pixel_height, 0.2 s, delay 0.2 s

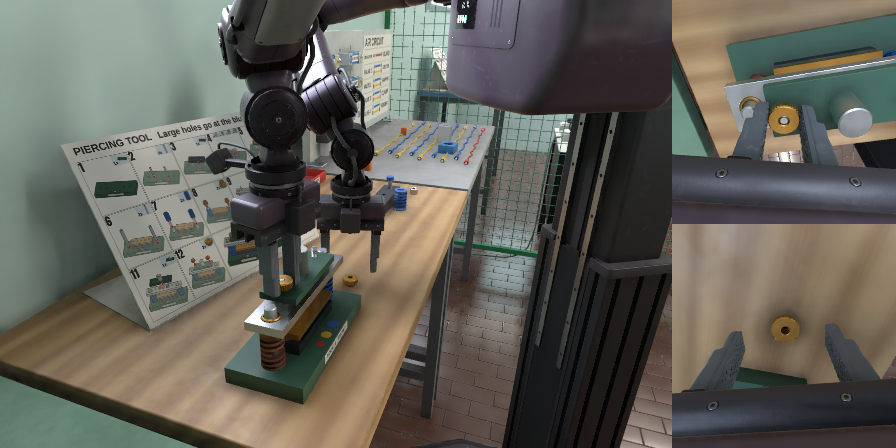R 26 386 737, 0 100 0, 100 0 -5, 71. L -68 298 524, 0 100 0, 58 0 82, 27. Base. Camera 427, 0 39 92, 100 0 0

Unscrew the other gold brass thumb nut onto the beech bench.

R347253059500596500501 L281279130500398500490 B500500500
